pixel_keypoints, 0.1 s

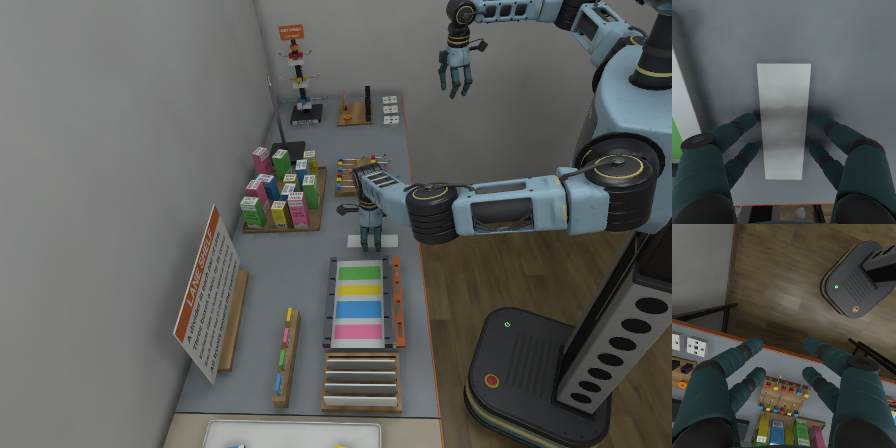R 362 -417 1222, 12 71 70, 25 66 -71, 41, tips 19 -29 131, 19 29 131, -19 29 131, -19 -29 131. L 105 41 1147, 11 71 69, 11 -70 70, 58, tips 18 37 131, 19 -37 131, -19 -37 131, -19 37 131. Base. Camera 1656, -12 -71 -70

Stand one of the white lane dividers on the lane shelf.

R620238500610290503621304498t500500500i500501501m500501501r500499501 L533474500536508495535532505t500493500i500508500m500508499r500492500
